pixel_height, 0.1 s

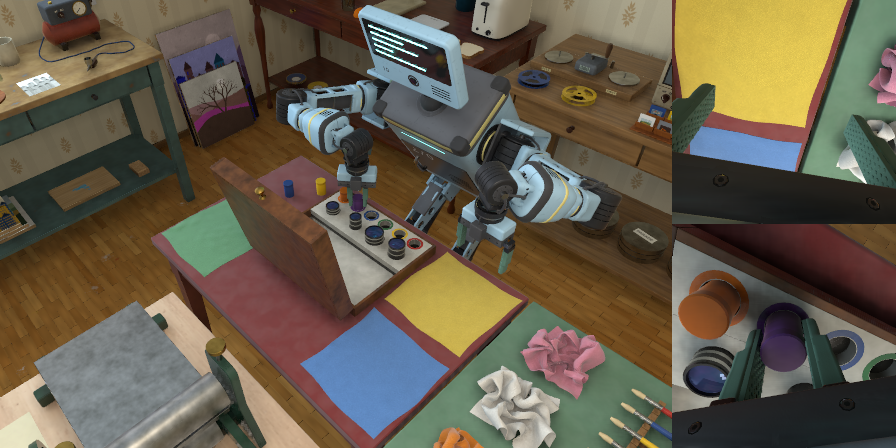R 21 1068 1274, 0 100 -1, 99 0 -14, 32. L 299 923 897, -1 100 0, 65 0 -76, 110. Base. Camera 1126, -3 67 74, 100 4 0

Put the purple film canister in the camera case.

R357202052500500500496 B500500500
